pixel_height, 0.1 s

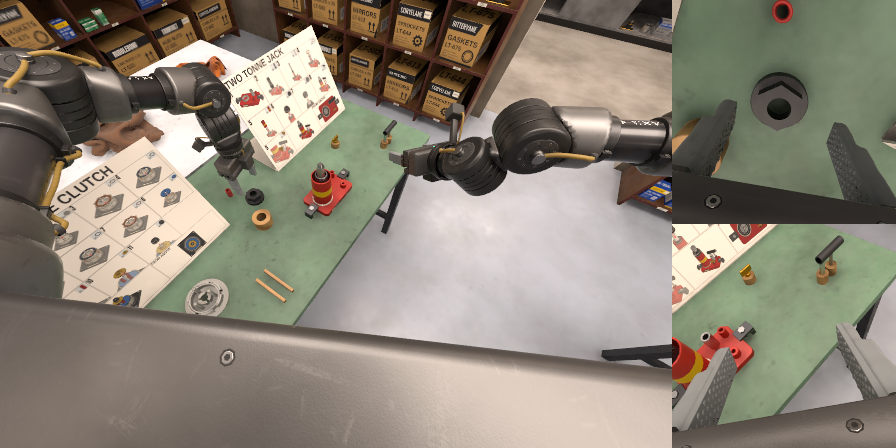R 176 431 451, -23 59 78, 96 0 29, 78. L -270 591 498, 0 100 0, 32 0 95, 71. Base. Camera 670, 0 86 51, 100 0 0

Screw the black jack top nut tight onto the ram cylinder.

R409152239 L246182071500496500500 B500500500
